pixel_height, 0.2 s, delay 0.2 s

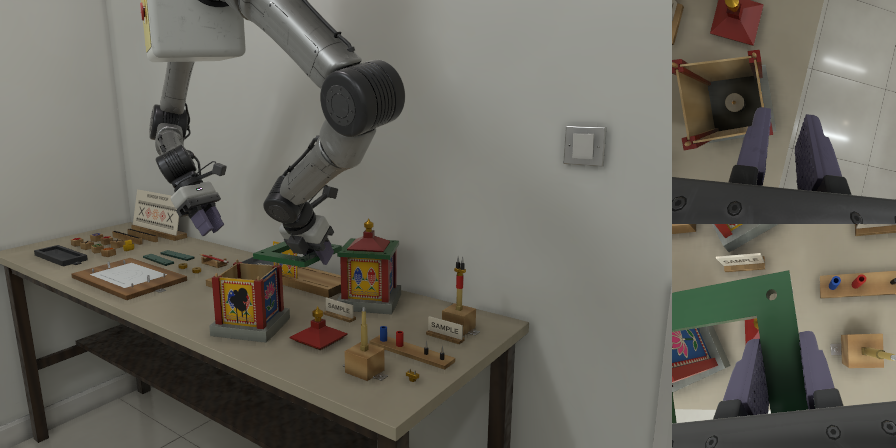R -46 374 1228, 33 81 49, 83 -1 -55, 27. L -300 334 1335, 48 80 -34, -58 0 -82, 24. Base. Camera 610, -1 24 97, 100 3 0

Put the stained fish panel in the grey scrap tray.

R324255233500502500474 L233245229500471501500 B500500500
